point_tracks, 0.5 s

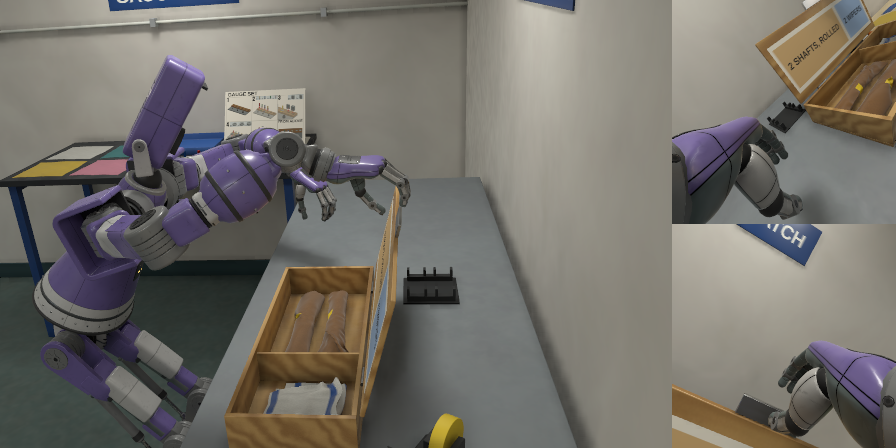R 107 -43 1195, 57 75 34, 81 -45 -38, 36, tips 15 22 124, 21 72 126, 4 72 125, -12 73 122. L -60 -24 1746, 11 95 28, -85 -6 52, 52, tips 15 -13 124, 21 -80 125, 4 -81 125, -13 -80 122. Base. Camera 1628, -6 -93 -37
0: (355.3, 152.3, 1.154)
1: (378.1, 207.6, 1.205)
2: (402.4, 194.3, 1.184)
3: (0.015, 0.022, 0.124)
4: (0.021, 0.072, 0.126)
5: (0.004, 0.072, 0.125)
6: (-0.012, 0.073, 0.122)
10: (308.6, 173.0, 1.712)
11: (303.2, 213.9, 1.765)
12: (324.5, 215.1, 1.727)
13: (0.015, -0.013, 0.124)
14: (0.021, -0.080, 0.125)
15: (0.004, -0.081, 0.125)
16: (-0.013, -0.080, 0.122)
base: (0.000, 0.000, 0.000)

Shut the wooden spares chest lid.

0: (366.6, 165.1, 1.160)
1: (382.8, 221.2, 1.214)
2: (408.6, 210.3, 1.195)
3: (0.015, 0.021, 0.125)
4: (0.021, 0.073, 0.126)
5: (0.004, 0.073, 0.126)
10: (308.7, 173.1, 1.712)
11: (303.3, 213.9, 1.764)
12: (324.7, 215.2, 1.726)
16: (-0.013, -0.081, 0.122)
